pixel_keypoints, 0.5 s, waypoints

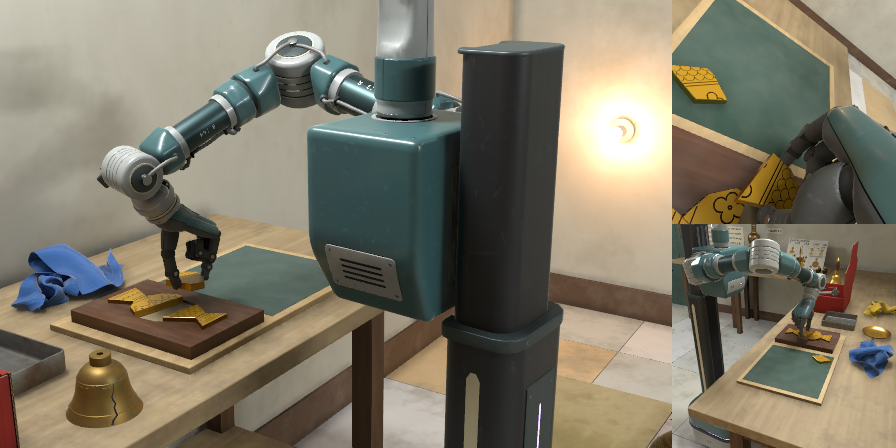R -237 85 1450, 1 96 29, 70 -21 68, 25, tips 15 19 124, 15 73 126, 7 45 62, -10 42 56, -22 42 51. Base. Camera 571, -1 -96 -29

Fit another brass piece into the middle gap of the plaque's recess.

R339490483338601486349592482t501513498i501488498m500500500r500500500l501499501
